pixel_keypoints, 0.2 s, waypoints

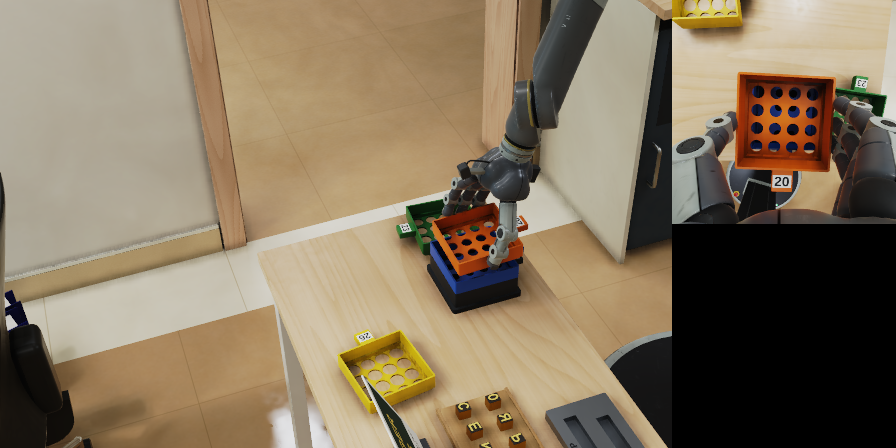R 265 14 1864, -27 78 56, -31 -62 72, 123, tips 0 -73 177, 30 73 179, 0 74 179, -30 74 179. Base. Camera 1340, -7 -77 -63

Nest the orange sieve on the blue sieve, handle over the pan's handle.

R662430507653540511626476504t500512501i500492501m500494501r500494501 B500500500
